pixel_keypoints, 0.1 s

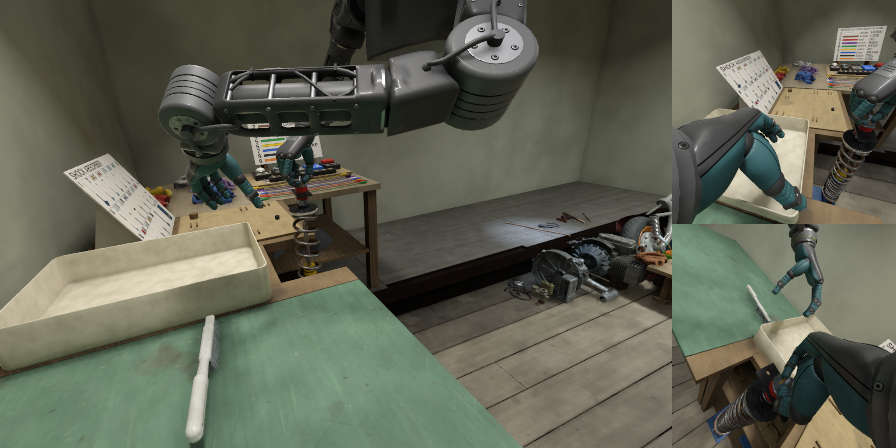R -90 -93 788, 7 94 35, -65 30 -70, 2, tips 17 32 107, 19 56 109, 6 43 70, -10 40 62. L -182 -47 599, 36 66 66, 79 16 -59, 91, tips 15 6 124, 21 -99 125, 4 -100 125, -13 -99 121. Base. Camera 1182, -7 -94 -35

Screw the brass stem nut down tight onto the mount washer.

R458369501466443496461445506t502518489i504480485m500500497r500500497 L362383499t500500500i500500500m500500500r500500500
